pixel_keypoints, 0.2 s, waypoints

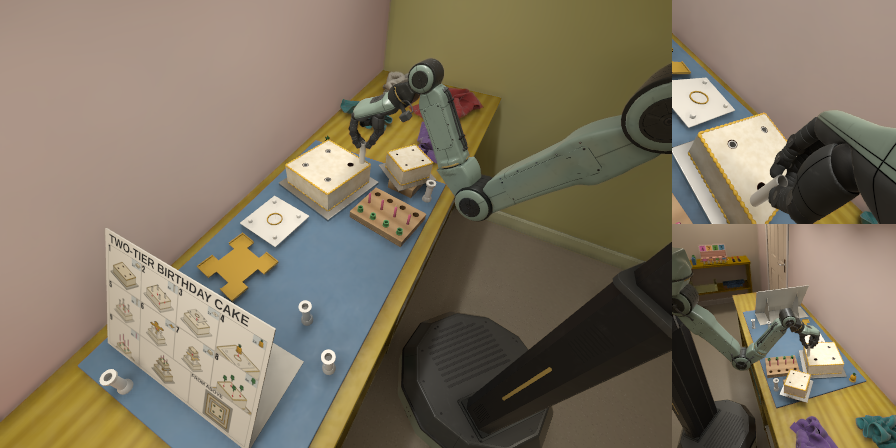R 86 -249 980, -5 60 80, -92 -34 19, 7, tips 20 42 148, 32 70 150, 8 67 150, -13 51 67. Base. Camera 790, -1 -66 -75

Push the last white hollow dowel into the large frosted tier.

R522321526521375521516372521t502527489i497486494m499486493r500499501 B500500500
